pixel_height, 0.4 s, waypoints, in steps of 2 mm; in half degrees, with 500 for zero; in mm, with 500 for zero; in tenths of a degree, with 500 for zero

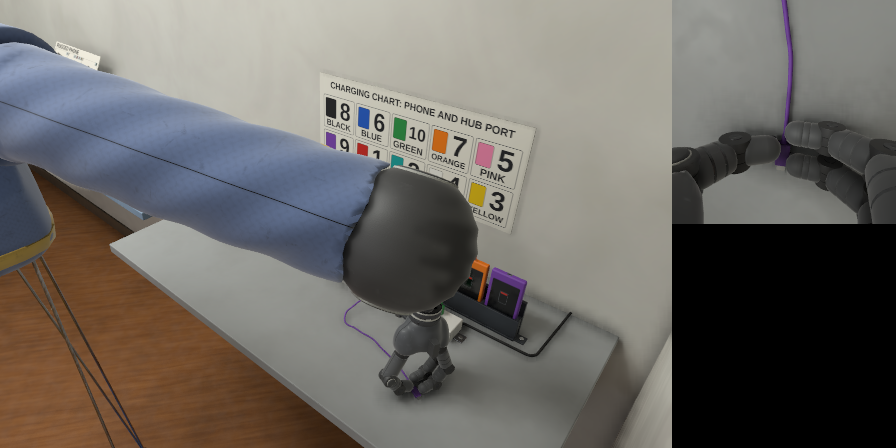R 160 806 648, -3 100 -9, 92 6 39, 3, tips 0 -15 159, 15 10 160, -15 13 161. Base. Camera 1661, 0 54 84, 100 -1 0

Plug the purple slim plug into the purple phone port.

R412385429500500500497t500512493i500491495m500489494 B500500500
